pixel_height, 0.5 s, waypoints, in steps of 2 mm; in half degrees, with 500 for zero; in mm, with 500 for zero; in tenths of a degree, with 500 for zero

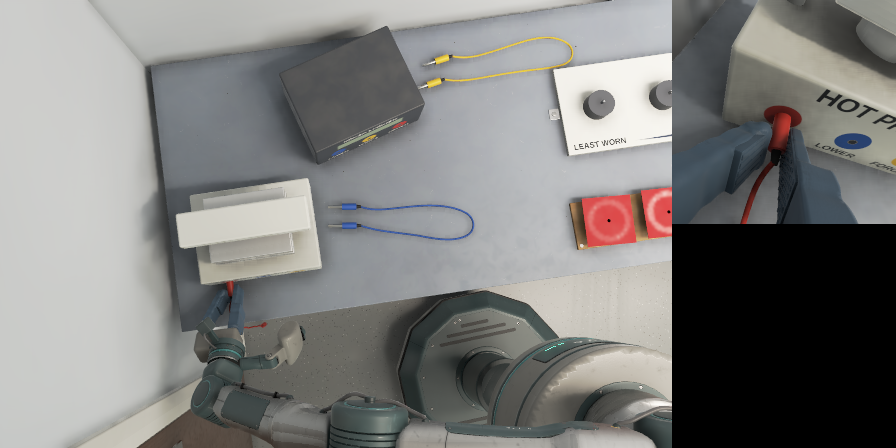R -215 1375 10, 1 63 77, 98 -15 11, 12. Base. Camera 2311, -1 99 11, 100 1 0

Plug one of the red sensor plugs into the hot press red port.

R235294467500501500488 B500500499
